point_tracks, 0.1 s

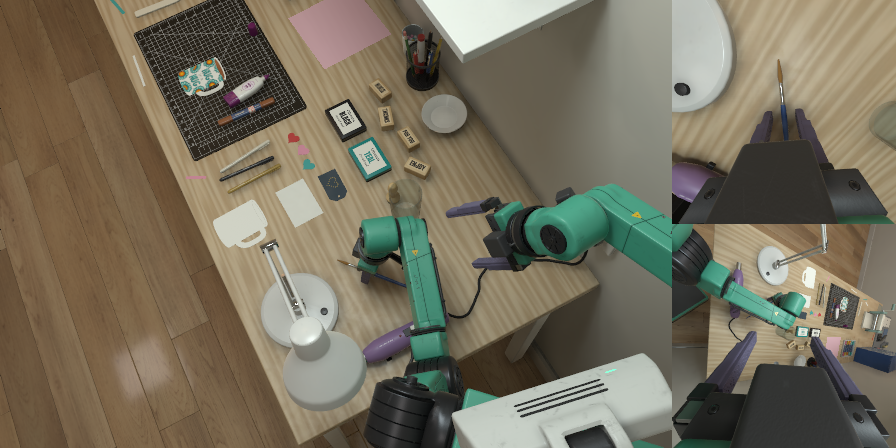R 206 22 1072, -39 7 92, -48 -87 -14, 80. L 72 103 1500, -3 35 93, 40 -85 34, 33. Camera 1423, -10 -41 -91
0: (515.1, 232.4, 0.962)
1: (480.8, 264.3, 1.079)
2: (451.9, 209.0, 1.065)
10: (372.6, 252.8, 1.388)
11: (372.8, 259.5, 1.509)
12: (363.4, 280.6, 1.491)

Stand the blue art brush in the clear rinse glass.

0: (515.3, 232.5, 0.962)
1: (481.0, 264.4, 1.079)
2: (452.1, 209.1, 1.065)
10: (372.6, 252.9, 1.388)
11: (369.9, 266.0, 1.504)
12: (366.3, 274.0, 1.497)
